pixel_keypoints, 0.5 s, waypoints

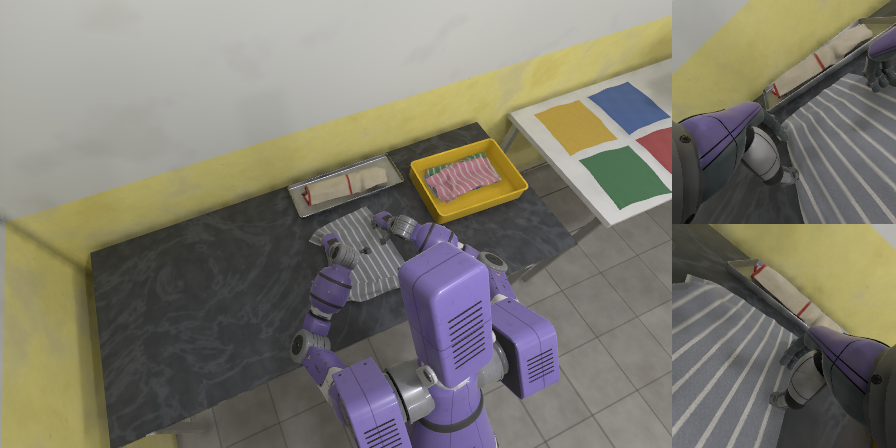R 172 33 1440, 0 49 87, -45 -78 44, 46, tips 15 16 124, 21 77 125, 4 78 125, -12 78 121. L -5 102 1338, -1 46 89, 43 80 -41, 46, tips 15 -16 124, 21 -77 125, 4 -78 125, -12 -78 122. Base. Camera 1308, 0 -49 -87

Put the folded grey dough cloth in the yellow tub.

R544488510544519512537502508t500500500i500501500 L497517505502551503493525506t500500500i500500500m500500500 B500500500
